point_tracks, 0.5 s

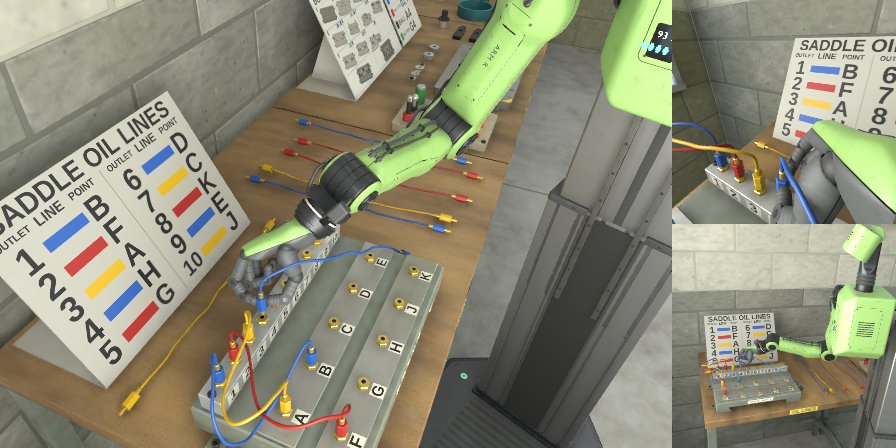R -109 121 753, -12 99 12, -99 -13 9, 3, tips 17 34 106, 18 59 108, 6 45 62, -10 43 56. Base. Camera 706, 3 -76 -65
0: (269.0, 225.0, 0.739)
1: (268.0, 307.4, 0.752)
2: (252.7, 305.1, 0.754)
3: (0.017, 0.034, 0.106)
4: (0.018, 0.059, 0.108)
5: (0.006, 0.045, 0.062)
6: (-0.010, 0.043, 0.056)
base: (0.000, 0.000, 0.000)

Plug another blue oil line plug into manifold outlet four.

0: (269.7, 233.2, 0.750)
1: (268.6, 314.2, 0.763)
2: (255.3, 312.4, 0.765)
3: (0.018, 0.043, 0.101)
4: (0.020, 0.049, 0.103)
